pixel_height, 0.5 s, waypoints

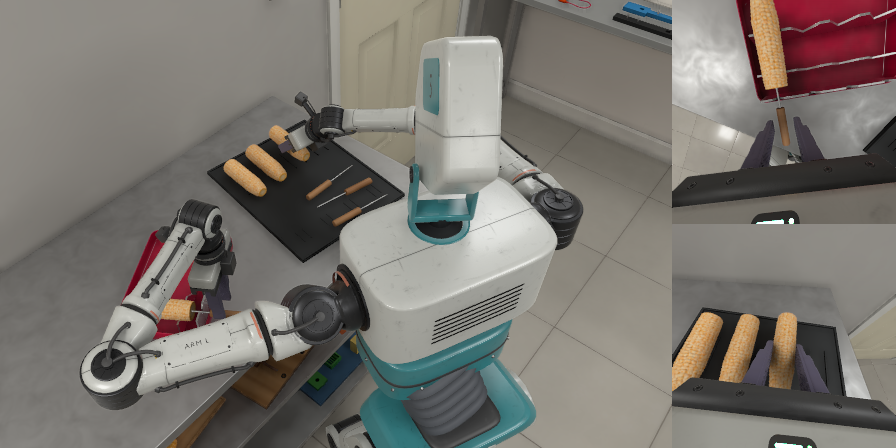R -140 1079 1294, -46 71 54, 76 0 65, 40. L -253 1047 743, 0 100 0, 13 0 99, 36. Base. Camera 1134, -1 73 68, 100 2 0

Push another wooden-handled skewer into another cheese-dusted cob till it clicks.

R304131120499478500496 L243266105500551500500 B500500500
